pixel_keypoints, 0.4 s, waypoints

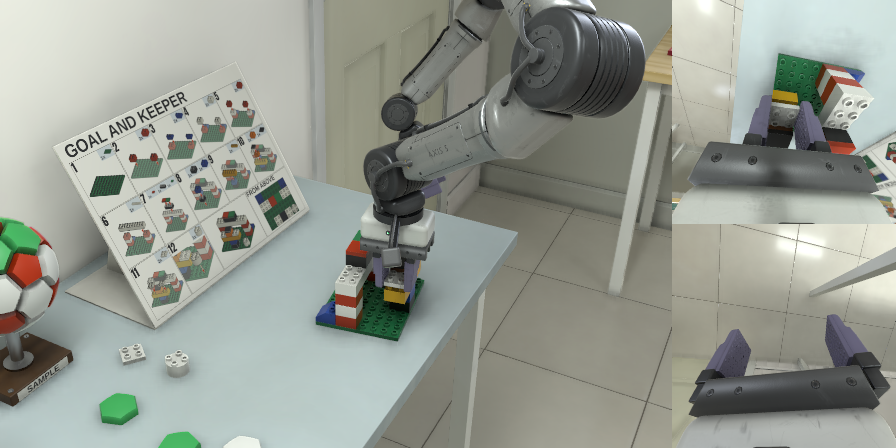R 211 -86 1756, 44 88 18, -20 29 -93, 94. L 88 75 1178, 2 87 50, -94 -15 29, 31. Base. Camera 1492, -1 -87 -50

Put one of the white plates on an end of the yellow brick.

R573365500 L561473503552579499566583507 B500500500
